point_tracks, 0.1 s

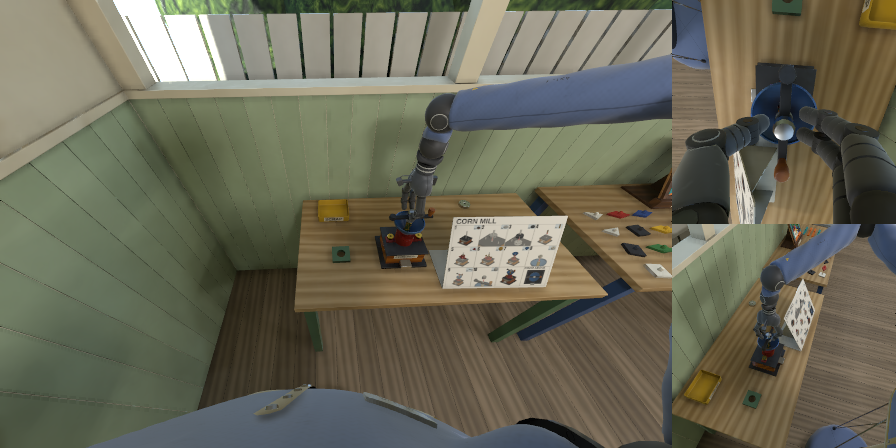R 280 -50 840, 0 67 74, -5 -74 67, 37, tips 0 -31 177, 15 29 178, -15 29 178. Base. Camera 1615, 0 -67 -74
0: (418.6, 184.1, 0.752)
1: (411.9, 215.2, 0.821)
2: (407.7, 204.5, 0.860)
3: (0.000, -0.031, 0.177)
4: (0.015, 0.029, 0.178)
5: (-0.015, 0.029, 0.178)
base: (0.000, 0.000, 0.000)

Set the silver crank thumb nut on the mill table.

0: (421.6, 184.2, 0.750)
1: (414.6, 215.4, 0.820)
2: (410.3, 204.6, 0.858)
4: (0.015, 0.030, 0.178)
